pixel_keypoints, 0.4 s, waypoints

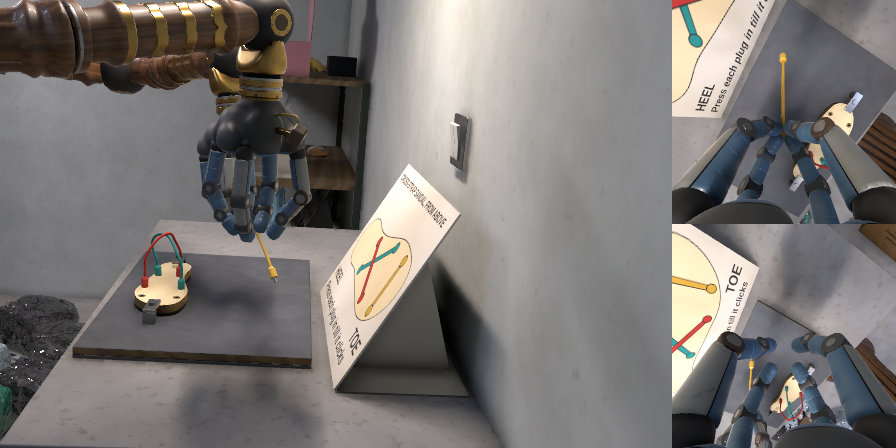R -117 2 1061, -7 97 23, -97 -12 19, 38, tips 0 -29 179, 28 0 179, 0 29 179, -29 0 179. L -166 -10 1290, 6 100 4, -21 6 -98, 8, tips 0 13 178, 14 -1 178, 1 -15 178, -14 1 178. Camera 468, 7 -97 -23

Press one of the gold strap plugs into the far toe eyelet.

R426336552438459551405453550i500500500m500500500r500500500 L384359540395449518399453512t500497499i494501497m499505497r506499497
